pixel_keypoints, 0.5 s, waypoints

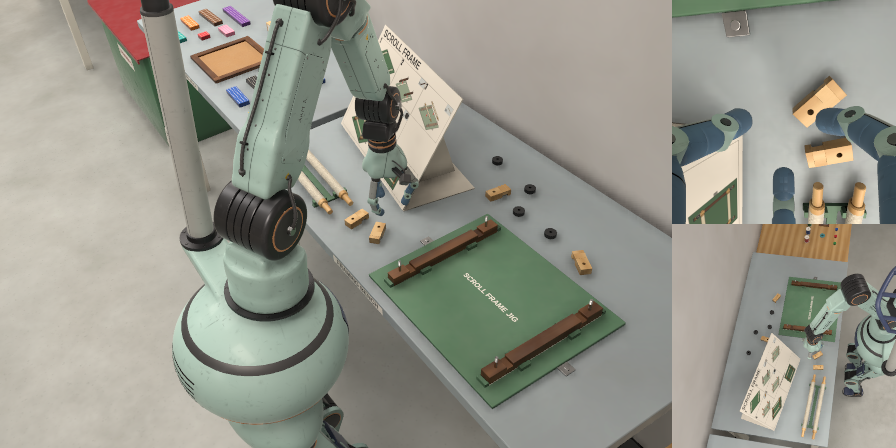R 118 -53 1492, 14 75 65, -99 5 14, 54, tips 0 -35 147, 30 18 147, -31 17 147. Base. Camera 1047, -10 -74 -66

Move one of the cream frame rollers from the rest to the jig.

R491341588511395593483409576t500500500i500500500m500500500 B500500500
